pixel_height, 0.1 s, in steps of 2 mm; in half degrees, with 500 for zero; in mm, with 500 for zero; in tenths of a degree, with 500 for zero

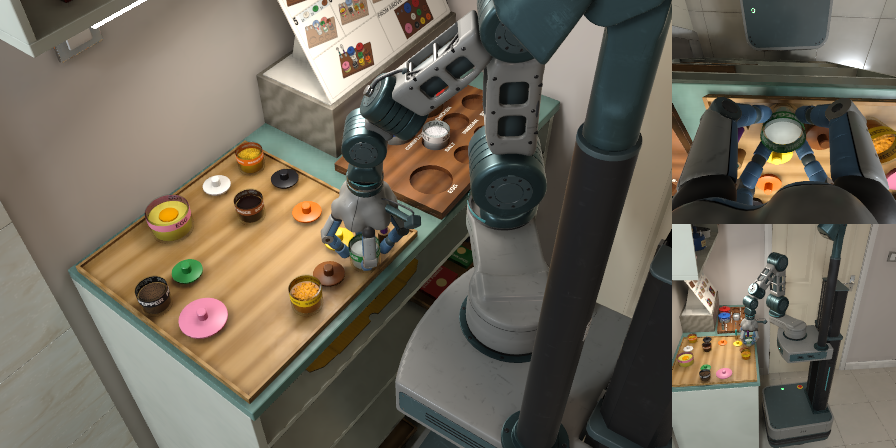R -22 971 880, -5 100 4, -99 -5 -11, 49, tips 0 -35 156, 33 0 156, 0 33 157, -34 0 156. Base. Camera 1838, -5 72 70, 100 7 0

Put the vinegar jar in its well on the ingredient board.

R362238445500500500485t500525488i463500479m500461478r537500479 B500500500
